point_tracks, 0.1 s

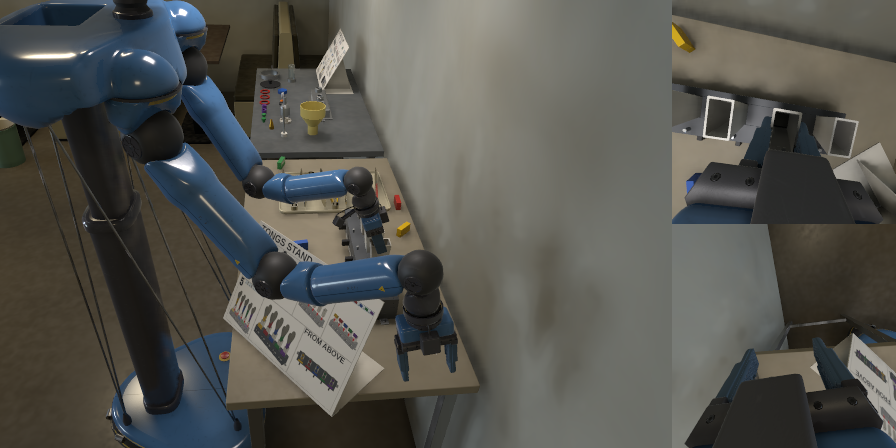R 174 272 897, 15 86 49, -98 18 -2, 79. L 125 58 1349, 30 75 58, 10 58 -81, 35. Base. Camera 992, 4 -81 -58
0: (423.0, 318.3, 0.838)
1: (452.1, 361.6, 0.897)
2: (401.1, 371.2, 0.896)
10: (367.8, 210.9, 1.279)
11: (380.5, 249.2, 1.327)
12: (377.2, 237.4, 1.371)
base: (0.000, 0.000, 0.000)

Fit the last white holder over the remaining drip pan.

0: (422.9, 318.1, 0.838)
1: (452.0, 361.4, 0.897)
2: (401.0, 371.0, 0.896)
10: (367.4, 214.0, 1.285)
11: (378.9, 248.3, 1.347)
12: (377.7, 244.0, 1.363)
